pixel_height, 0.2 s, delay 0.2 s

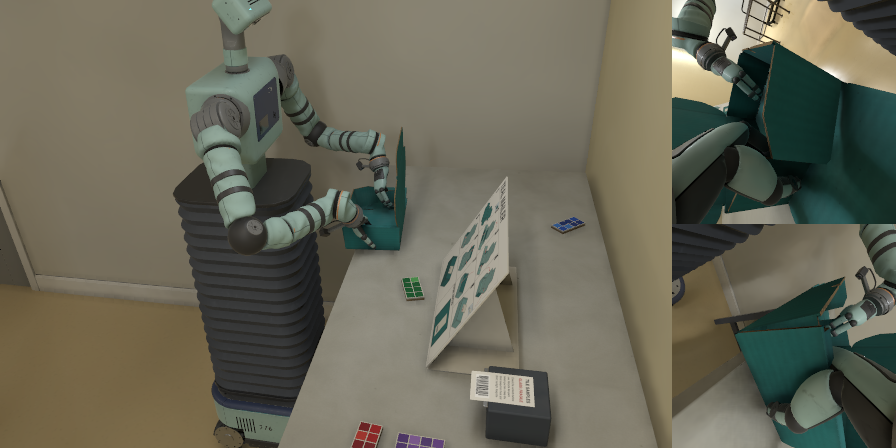R 46 905 1472, 48 86 -18, 18 10 98, 8, tips 11 29 103, 18 47 103, 4 51 104. L 111 901 1699, 41 91 -10, 22 0 98, 1, tips 12 -31 104, 16 -44 105, 4 -45 105. Base. Camera 922, -3 49 87, 100 7 0

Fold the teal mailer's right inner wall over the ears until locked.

R373247003500499497492t505516494i500498500m500500500 L389204019500500500520t501510500i500488500m500489500
